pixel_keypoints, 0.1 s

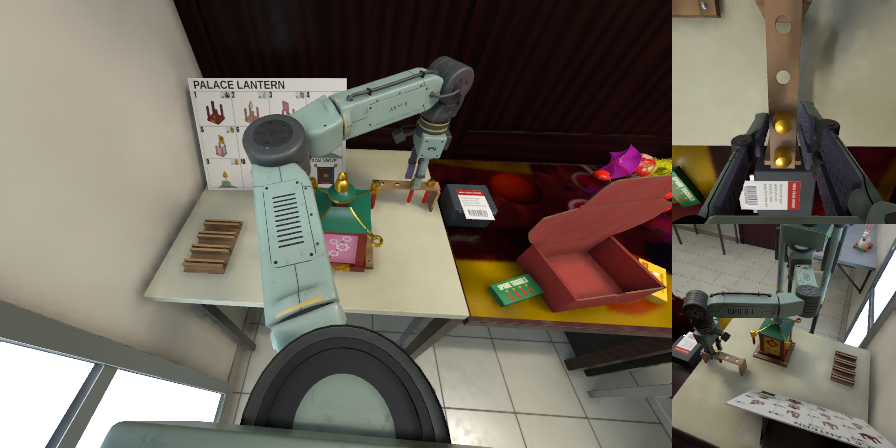R 218 -126 668, 0 63 78, 6 -78 63, 32. Base. Camera 547, 0 -63 -78

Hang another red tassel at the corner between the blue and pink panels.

R591372502578436512578425491 B500500500
